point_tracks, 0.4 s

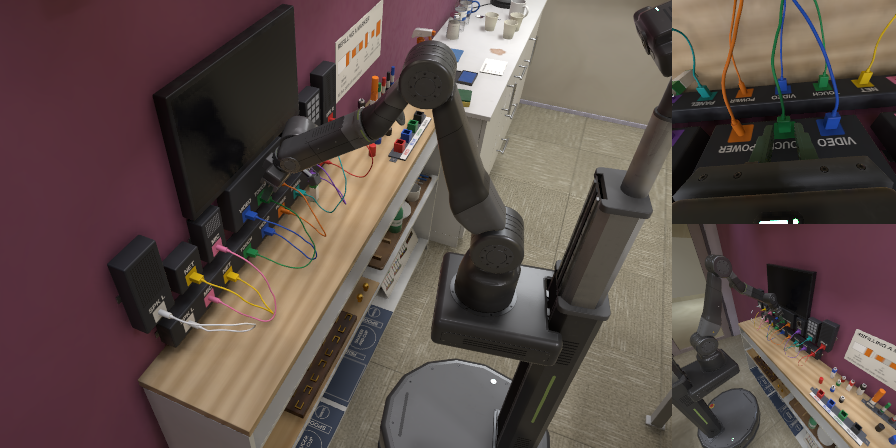R -175 -85 1449, -40 54 74, -42 61 -67, 29. Base. Camera 1113, 0 -74 -67
0: (283.5, 162.8, 1.360)
1: (273.2, 185.7, 1.465)
2: (264.0, 196.3, 1.433)
base: (0.000, 0.000, 0.000)

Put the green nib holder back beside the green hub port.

0: (309.1, 151.2, 1.331)
1: (296.7, 175.4, 1.436)
2: (287.8, 186.0, 1.404)
